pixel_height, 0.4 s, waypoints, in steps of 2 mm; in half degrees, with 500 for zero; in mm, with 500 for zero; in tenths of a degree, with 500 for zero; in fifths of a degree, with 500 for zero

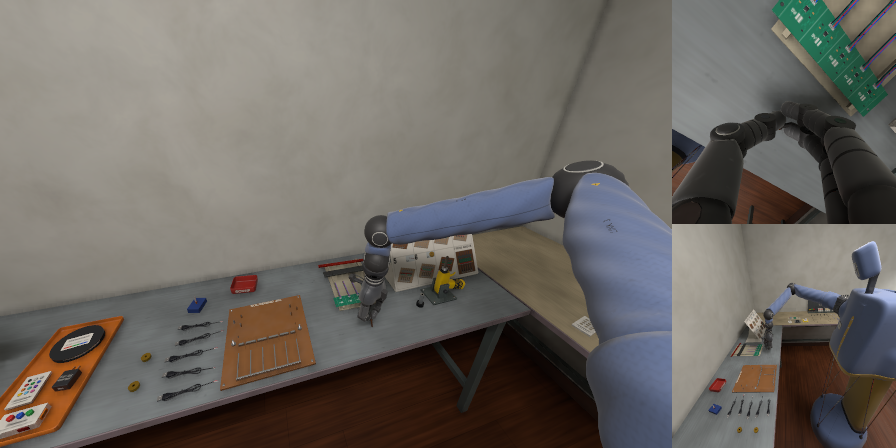R 114 683 630, -1 99 14, 59 -10 80, 0, tips 0 -9 177, 15 5 177, -15 11 178. Base. Head -16 27. Camera 1522, 0 46 89, 100 0 0

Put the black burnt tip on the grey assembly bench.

R367314416500500500500t500505498i500499500m500495498 B500500500
